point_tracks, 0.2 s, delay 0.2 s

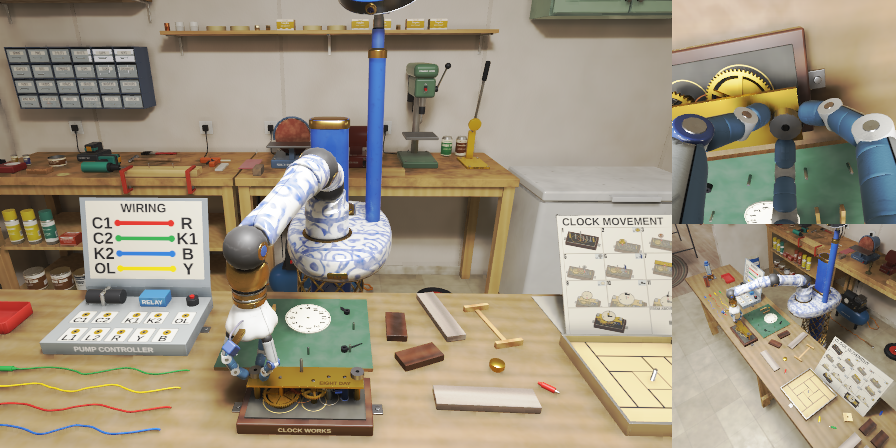R -151 272 800, 0 93 37, -76 -24 61, 27, tips 0 -21 146, 20 10 146, -18 11 146. Base. Camera 651, 0 -93 -38
0: (250.4, 313.4, 0.755)
1: (263.2, 373.2, 0.786)
2: (247.3, 362.0, 0.814)
3: (0.000, -0.021, 0.146)
4: (0.020, 0.010, 0.146)
5: (-0.018, 0.011, 0.146)
base: (0.000, 0.000, 0.000)

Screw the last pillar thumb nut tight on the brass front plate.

0: (249.7, 313.0, 0.755)
1: (267.8, 364.9, 0.805)
2: (241.3, 369.4, 0.794)
3: (0.000, -0.023, 0.146)
4: (0.020, 0.011, 0.146)
5: (-0.020, 0.012, 0.146)
